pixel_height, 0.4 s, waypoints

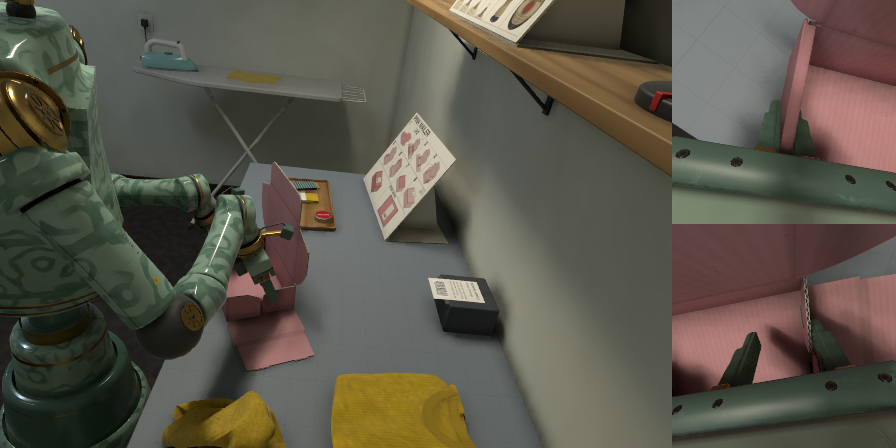R -78 645 820, 32 93 15, 43 -1 -90, 56. L -170 672 994, 49 85 21, 40 0 -92, 9. Base. Camera 695, 6 49 87, 99 -11 0

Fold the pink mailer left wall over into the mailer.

R264279099498463504500 L239251023500500500491 B500500500
